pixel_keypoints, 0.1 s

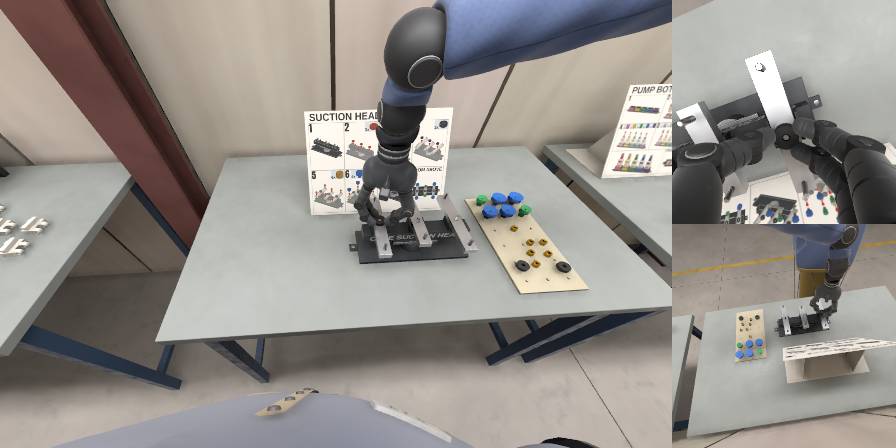R 112 -16 610, 1 66 76, -94 -24 23, 17, tips 0 -21 176, 15 19 177, -15 18 177. Base. Camera 576, 0 -66 -76

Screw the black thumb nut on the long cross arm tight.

R551431498548491500540486497t500525488i500481492m500482492 B500500500
